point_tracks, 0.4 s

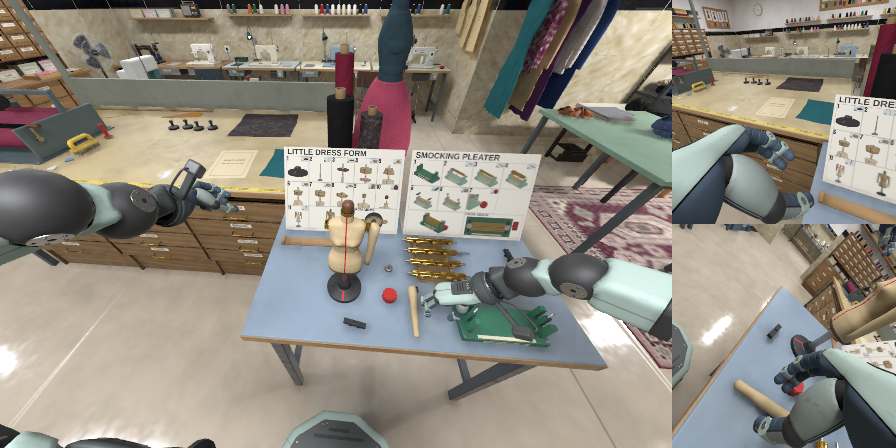R 247 215 533, -3 75 66, -95 -22 21, 37, tips 13 14 104, 20 64 105, 5 65 105, -8 34 55. L -228 -45 473, 54 18 82, 65 53 -54, 35, tips 13 -15 104, 20 -63 105, 5 -63 105, -8 -34 55. Base. Head 5 44. Camera 620, 0 -71 -70
0: (458.1, 284.4, 0.454)
1: (451.4, 316.9, 0.527)
2: (426.1, 309.6, 0.539)
3: (0.013, 0.014, 0.104)
4: (0.020, 0.064, 0.105)
5: (0.005, 0.065, 0.105)
6: (-0.008, 0.034, 0.055)
10: (160.3, 182.6, 0.374)
11: (232.5, 207.9, 0.458)
12: (222.3, 195.4, 0.488)
13: (0.013, -0.015, 0.104)
14: (0.020, -0.063, 0.105)
15: (0.005, -0.063, 0.105)
16: (-0.008, -0.034, 0.055)
base: (0.000, 0.000, 0.000)
head: (0.080, 0.773)

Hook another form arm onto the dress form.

0: (460.1, 295.1, 0.456)
1: (452.7, 320.4, 0.539)
2: (428.0, 318.1, 0.542)
4: (0.020, 0.065, 0.106)
10: (160.2, 182.7, 0.375)
11: (232.4, 207.9, 0.458)
12: (222.2, 195.4, 0.489)
15: (0.005, -0.064, 0.105)
